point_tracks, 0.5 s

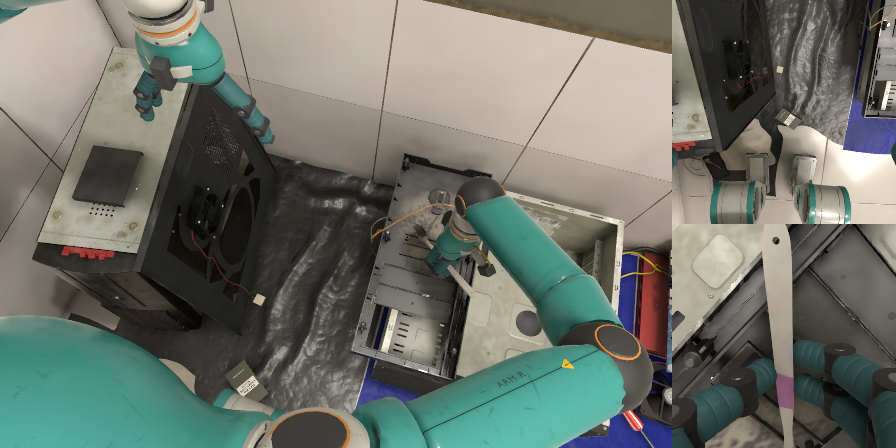R 213 76 958, -1 48 88, -85 45 -26, 8, tips 0 -12 145, 12 12 146, -12 12 146. L -156 -127 603, 0 41 91, 96 27 -12, 126, tips 0 75 145, 12 -74 147, -12 -74 147. Camera 1163, 0 -41 -91
0: (461.5, 234.1, 0.852)
1: (452.5, 259.4, 0.961)
2: (440.9, 266.3, 0.954)
3: (0.000, -0.012, 0.145)
4: (0.012, 0.012, 0.146)
5: (-0.012, 0.012, 0.146)
10: (176.5, 44.0, 0.493)
11: (262.4, 132.4, 0.594)
12: (149.7, 103.2, 0.611)
13: (0.000, 0.075, 0.145)
14: (0.012, -0.074, 0.147)
15: (-0.012, -0.074, 0.147)

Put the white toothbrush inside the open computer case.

0: (468.8, 223.7, 0.805)
1: (456.7, 252.7, 0.913)
2: (448.0, 257.9, 0.908)
3: (0.000, -0.006, 0.142)
4: (0.012, 0.008, 0.144)
5: (-0.012, 0.008, 0.144)
10: (176.4, 44.0, 0.493)
11: (262.4, 132.3, 0.594)
12: (149.6, 103.1, 0.611)
